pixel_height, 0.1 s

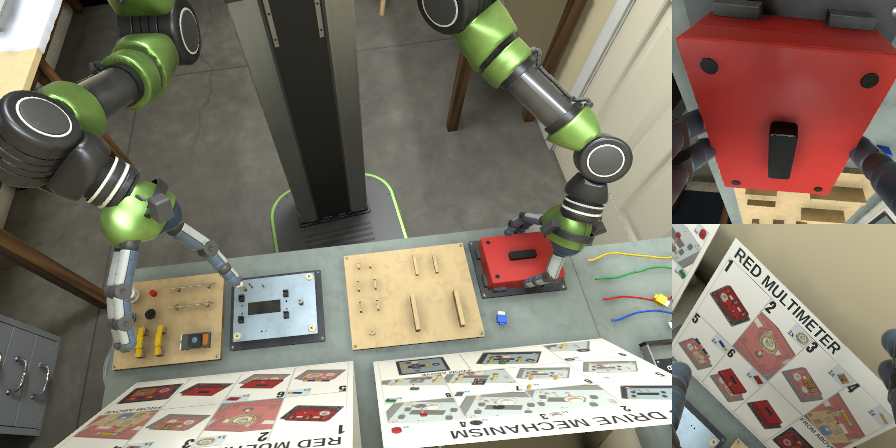R -232 488 165, 30 61 -74, -60 -48 -64, 126, tips 0 -75 146, 12 74 147, -12 74 147. L 286 804 345, -37 93 -2, 7 1 -100, 89, tips 0 52 145, 12 -54 146, -12 -54 146. Base. Camera 845, -8 88 47, 100 10 0

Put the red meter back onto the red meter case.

R181302357500500500500i500500500m500500500 L523255043500500500498t500501500m500499501 B500500500
